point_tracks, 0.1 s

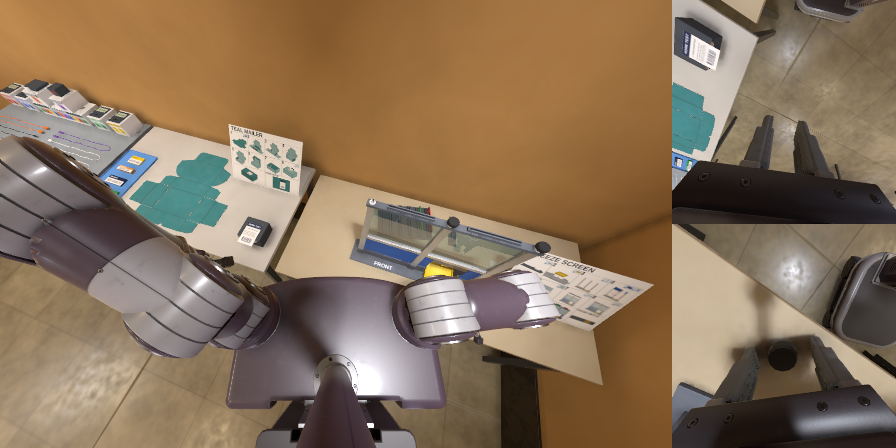R 507 421 989, -1 47 88, -90 38 -21, 66. L -383 159 650, -22 43 88, 1 90 -44, 28. Base. Head 0 62. Camera 1831, 0 -47 -88
0: (463.8, 315.3, 0.883)
1: (457.4, 313.7, 0.998)
2: (442.1, 322.9, 0.980)
10: (188.5, 267.0, 0.545)
11: (201.1, 286.1, 0.640)
12: (205.1, 269.5, 0.661)
base: (0.000, 0.000, 0.000)
head: (-0.001, 1.081)

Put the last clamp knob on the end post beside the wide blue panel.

0: (463.6, 315.3, 0.884)
1: (453.8, 315.9, 0.994)
2: (445.6, 320.7, 0.985)
10: (188.5, 266.9, 0.545)
11: (201.1, 286.1, 0.640)
12: (205.2, 269.5, 0.661)
head: (0.001, 1.079)
